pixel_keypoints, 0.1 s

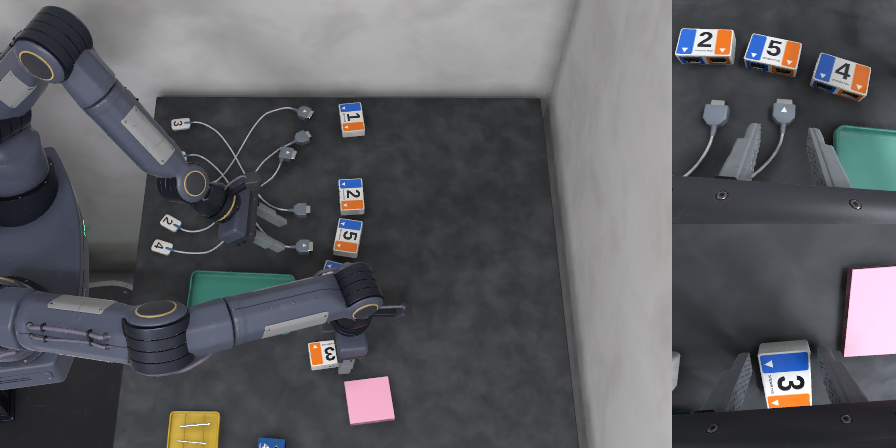R 10 218 1772, -10 51 85, 14 86 -50, 60. L -105 17 1850, 68 39 62, -3 86 -50, 42. Camera 1662, -1 -50 -86

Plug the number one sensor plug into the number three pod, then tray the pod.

R521640502501654500508717500 L392473500
